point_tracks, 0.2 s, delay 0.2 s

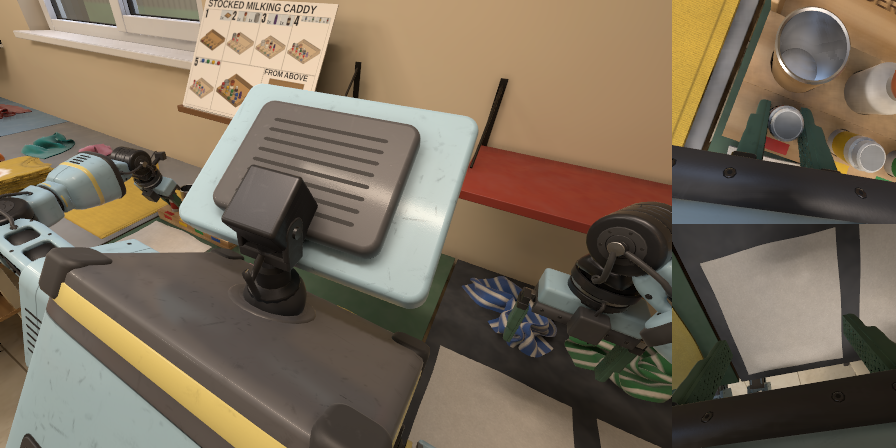R 320 186 464, -5 82 57, 86 32 -39, 110. L -513 -66 1015, 12 48 87, 94 24 -26, 27. Base. Camera 607, 5 -82 -57
0: (595.0, 292.8, 0.396)
1: (505.3, 329.6, 0.490)
2: (605.9, 371.7, 0.439)
10: (151.4, 180.1, 0.910)
11: (180.9, 204.0, 1.009)
12: (169.1, 200.8, 1.021)
base: (0.000, 0.000, 0.000)

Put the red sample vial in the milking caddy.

0: (594.9, 292.7, 0.396)
1: (505.3, 329.5, 0.490)
2: (605.8, 371.6, 0.439)
10: (150.8, 180.3, 0.910)
11: (182.9, 204.6, 1.006)
12: (166.7, 200.2, 1.023)
